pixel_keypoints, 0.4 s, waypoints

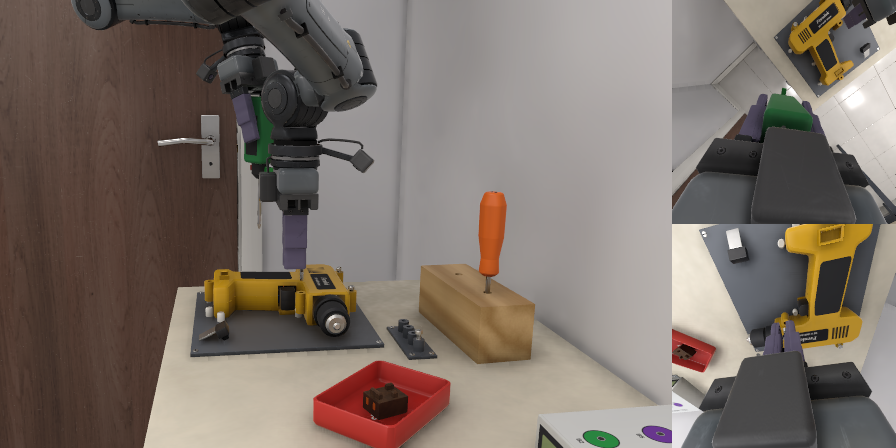R -55 46 842, -2 98 19, -18 -19 97, 8. L -119 -148 1037, 22 97 -3, -64 12 -76, 46. Base. Camera 297, 2 -98 -19

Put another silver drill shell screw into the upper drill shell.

R459424502459559506457554497 L411258500414363504439363497 B500500500
